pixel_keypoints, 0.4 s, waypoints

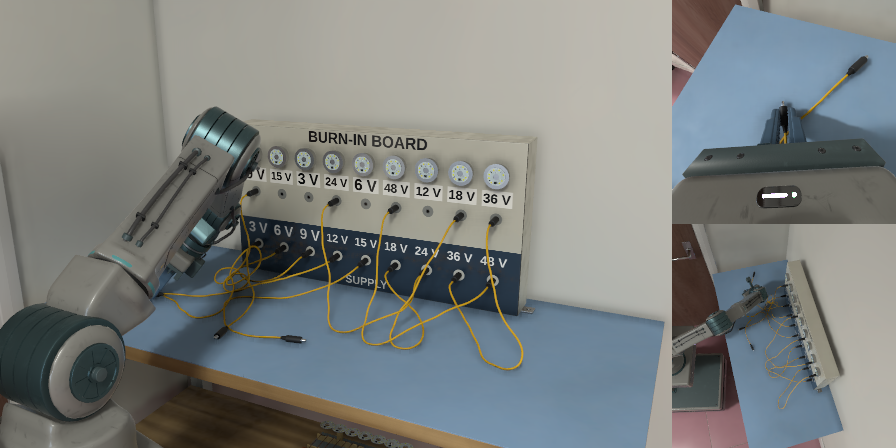R -372 135 1394, -63 74 24, 4 -28 96, 11. Base. Camera 545, -2 -96 -29

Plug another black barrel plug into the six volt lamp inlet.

R379489452346552479352548470 B500500500
